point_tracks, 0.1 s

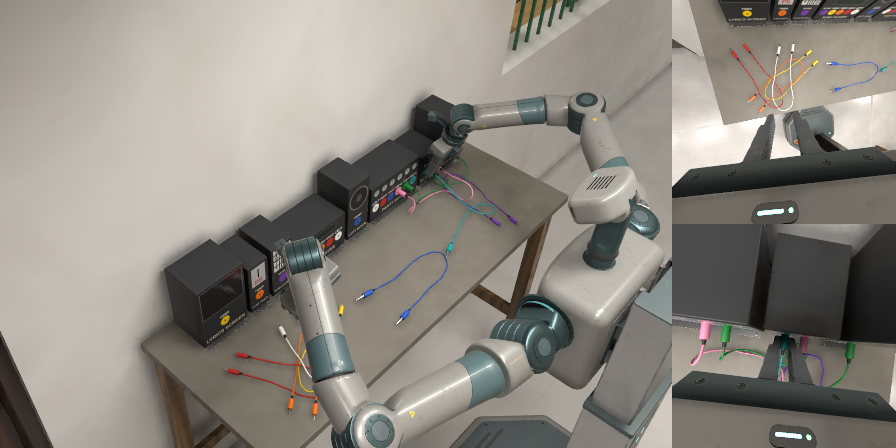R 303 -169 2398, -26 53 81, 68 -49 54, 14. L -40 201 1629, 8 53 85, 66 -66 35, 34. Base. Camera 1580, 2 -73 -69
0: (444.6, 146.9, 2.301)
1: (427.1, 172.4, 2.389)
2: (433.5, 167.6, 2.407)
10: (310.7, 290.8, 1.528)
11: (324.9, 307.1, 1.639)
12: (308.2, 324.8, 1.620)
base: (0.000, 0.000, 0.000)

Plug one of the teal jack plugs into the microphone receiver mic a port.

0: (444.6, 147.3, 2.300)
1: (425.7, 173.4, 2.385)
2: (434.4, 166.8, 2.410)
10: (310.6, 290.8, 1.528)
11: (324.8, 307.1, 1.639)
12: (308.1, 324.8, 1.620)
